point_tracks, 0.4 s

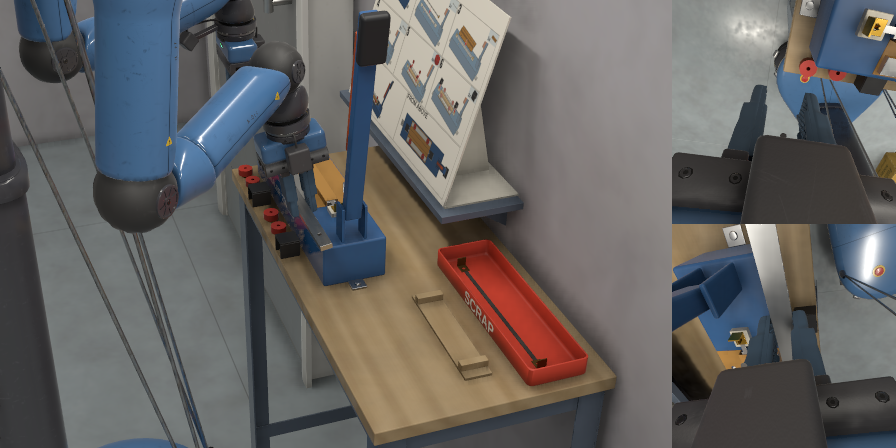R -51 -31 1660, 14 82 56, -94 29 -20, 17. L -167 -210 1928, 0 85 53, 32 50 -80, 32. Base. Camera 974, 0 -85 -53
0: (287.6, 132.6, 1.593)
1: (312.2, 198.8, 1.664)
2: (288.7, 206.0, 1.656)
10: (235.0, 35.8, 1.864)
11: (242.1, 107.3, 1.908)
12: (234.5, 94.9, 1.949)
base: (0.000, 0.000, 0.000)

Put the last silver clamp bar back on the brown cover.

0: (297.5, 101.1, 1.673)
1: (313.5, 167.7, 1.743)
2: (296.3, 171.8, 1.736)
10: (234.8, 35.8, 1.865)
11: (241.9, 107.3, 1.908)
12: (234.4, 94.9, 1.949)
